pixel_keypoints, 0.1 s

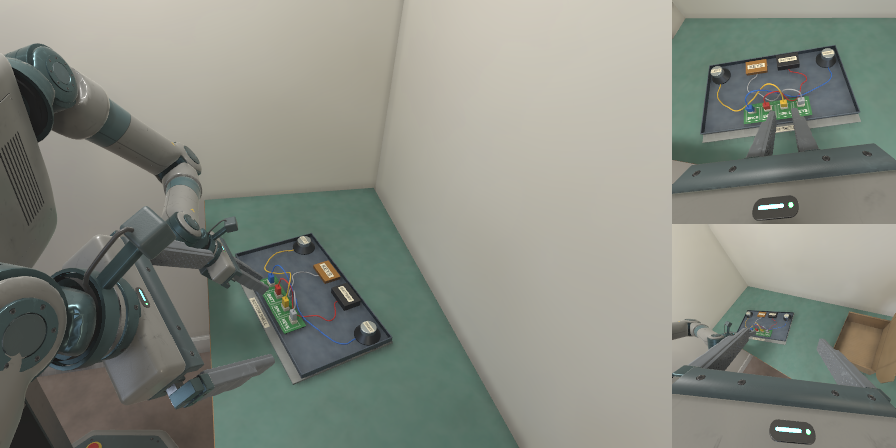R -118 94 504, 34 14 93, 55 77 -32, 128. L -184 141 1101, 50 47 73, 48 55 -68, 29. Base. Camera 929, 8 -79 -60

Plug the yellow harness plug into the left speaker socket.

L388550492424593493417573493 B500500500
